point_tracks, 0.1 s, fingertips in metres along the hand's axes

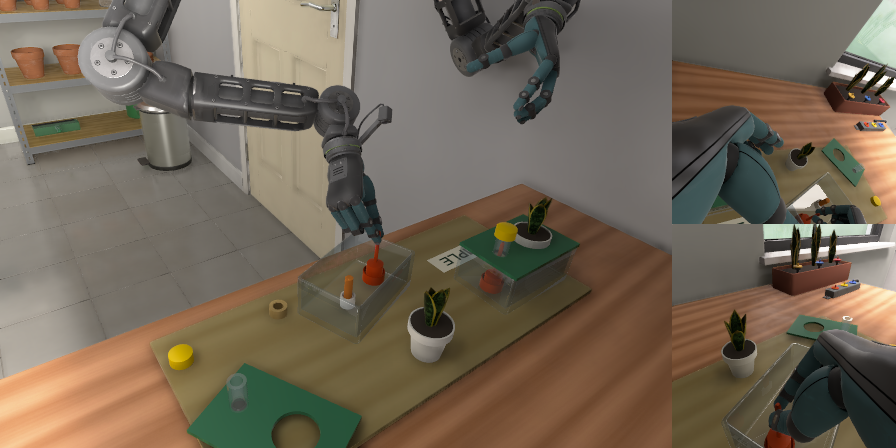R 66 18 779, 46 84 29, -34 47 -82, 0, tips 15 35 124, 16 53 126, 7 44 66, -10 42 59. L 251 -217 740, -81 58 8, -45 -70 56, 96, tips 15 12 123, 21 -106 124, 4 -106 125, -13 -107 122. Camera 541, 4 -84 -54
0: (341.9, 170.1, 0.745)
1: (376.5, 230.8, 0.787)
2: (373.2, 236.6, 0.771)
3 thumb: (0.015, 0.035, 0.124)
4 index: (0.016, 0.053, 0.126)
5 middle: (0.007, 0.044, 0.066)
6 ring: (-0.010, 0.042, 0.059)
10: (560.7, 37.7, 0.731)
11: (473.0, 65.5, 0.772)
12: (520.3, 105.3, 0.707)
13 thumb: (0.015, 0.012, 0.123)
14 index: (0.021, -0.106, 0.124)
15 middle: (0.004, -0.106, 0.125)
16 ring: (-0.013, -0.107, 0.122)

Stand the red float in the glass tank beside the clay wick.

0: (341.5, 173.8, 0.749)
1: (376.0, 234.0, 0.792)
2: (372.7, 239.9, 0.775)
3 thumb: (0.016, 0.041, 0.123)
4 index: (0.017, 0.046, 0.124)
6 ring: (-0.010, 0.042, 0.058)
10: (560.7, 37.7, 0.731)
11: (473.1, 65.5, 0.772)
12: (520.4, 105.3, 0.708)
